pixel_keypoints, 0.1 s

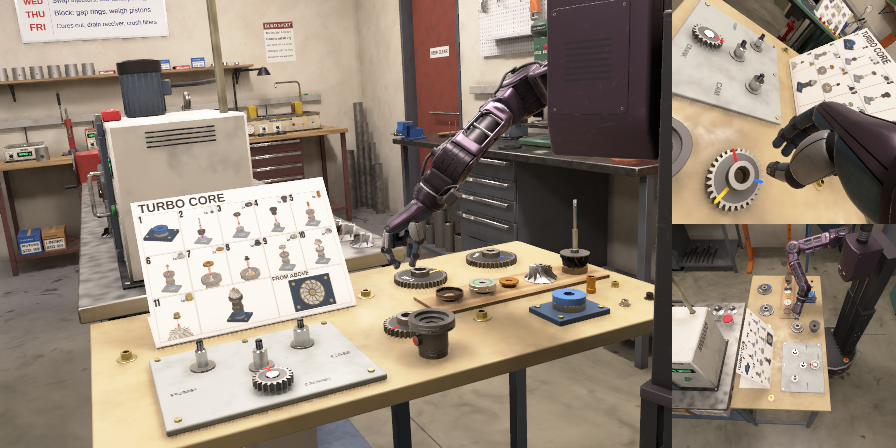R 129 71 1175, 8 97 22, -99 5 15, 15, tips 13 26 104, 20 54 105, 5 53 105, -9 34 55, -18 33 50. Base. Camera 475, -8 -97 -22

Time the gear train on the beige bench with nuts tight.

R564475505588567500548568510t500475500i500523500m500522500r500500501l500500500
